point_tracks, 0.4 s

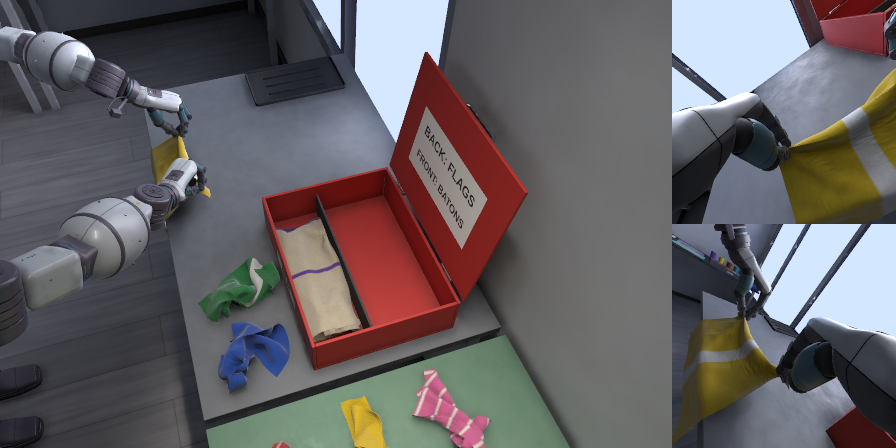R -377 -95 1552, 13 25 96, 29 -94 21, 0, tips 16 57 150, 29 64 154, 6 66 153. L -463 -269 1706, 11 59 80, -94 32 -11, 0, tips 21 -52 151, 28 -70 154, 6 -65 153. Base. Camera 1254, 0 -63 -78
0: (175.1, 171.8, 1.437)
1: (191.5, 190.6, 1.550)
2: (194.0, 183.6, 1.554)
3: (0.016, 0.057, 0.150)
4: (0.029, 0.064, 0.154)
5: (0.006, 0.066, 0.153)
10: (161.9, 99.4, 1.610)
11: (172.7, 131.7, 1.705)
12: (179.4, 129.6, 1.707)
13: (0.021, -0.052, 0.151)
14: (0.028, -0.070, 0.154)
15: (0.006, -0.065, 0.153)
base: (0.000, 0.000, 0.000)

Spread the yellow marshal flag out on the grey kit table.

0: (196.4, 172.6, 1.462)
1: (210.9, 191.0, 1.575)
2: (213.2, 184.1, 1.579)
3: (0.025, 0.078, 0.141)
4: (0.029, 0.047, 0.146)
5: (0.007, 0.058, 0.150)
10: (177.7, 100.5, 1.629)
11: (188.1, 132.1, 1.725)
12: (194.7, 130.0, 1.727)
13: (0.025, -0.077, 0.140)
14: (0.029, -0.051, 0.147)
15: (0.007, -0.060, 0.149)
